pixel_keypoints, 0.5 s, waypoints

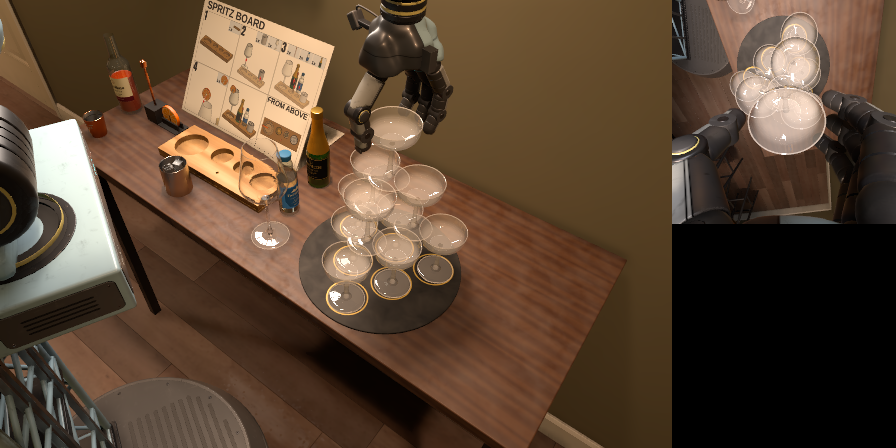R 88 -156 815, 1 68 73, 80 -45 41, 98, tips 0 -59 176, 30 53 179, 0 62 179, -30 51 179. Base. Camera 832, 0 -69 -72

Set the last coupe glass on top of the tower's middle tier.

R562245500522374496586328504t500491499i500503499m500504500r500505499 B500500500
